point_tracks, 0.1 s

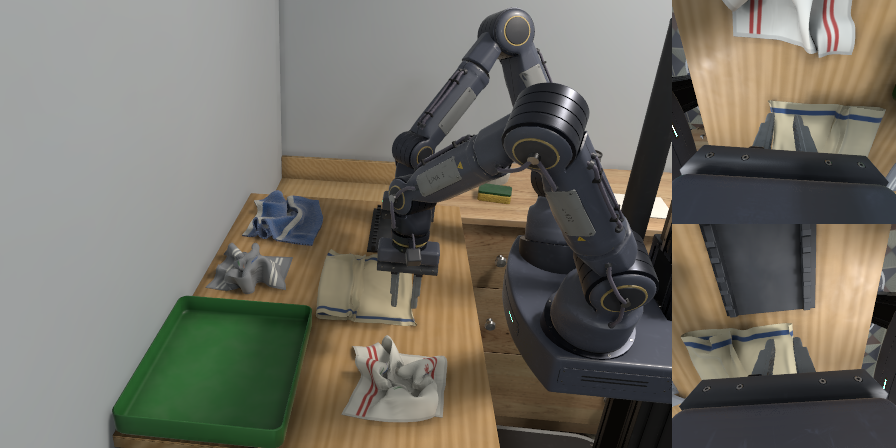R 155 48 1358, -2 89 45, 99 8 -11, 26. L 131 146 1165, -2 89 45, -99 -8 11, 26. Base. Camera 706, 2 -89 -46
0: (408.4, 195.5, 1.303)
1: (394.1, 243.6, 1.360)
2: (414.6, 245.3, 1.355)
10: (408.2, 244.1, 1.111)
11: (391.2, 297.8, 1.168)
12: (415.5, 300.1, 1.162)
base: (0.000, 0.000, 0.000)

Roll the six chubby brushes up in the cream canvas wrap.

0: (408.9, 196.3, 1.304)
1: (394.5, 244.4, 1.360)
2: (415.0, 246.1, 1.355)
10: (408.3, 244.2, 1.112)
11: (391.3, 297.9, 1.168)
12: (415.6, 300.2, 1.163)
